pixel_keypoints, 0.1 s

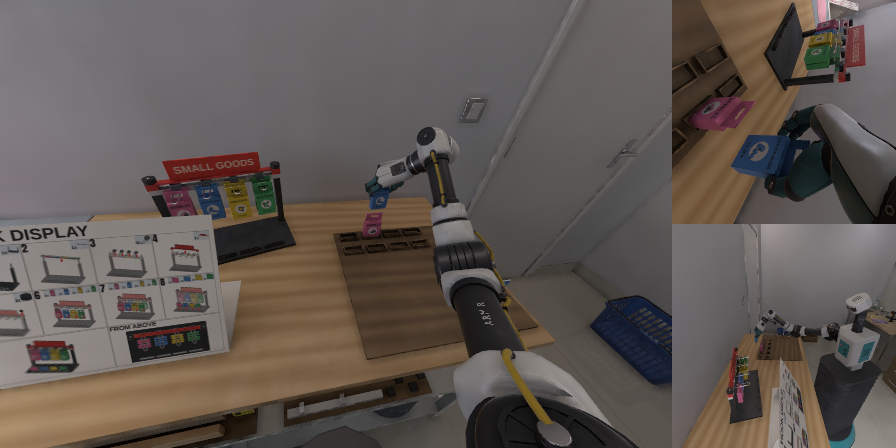R 150 -110 751, -14 28 95, -97 13 -18, 52, tips 15 13 125, 24 80 125, 6 80 125, -10 41 58, -21 41 52. Base. Head -31 33. Camera 539, 6 -78 -62

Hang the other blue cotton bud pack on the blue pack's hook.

R536420471532447474516450476t501515498i499493499m500494499r500500500l500501499 B500500500
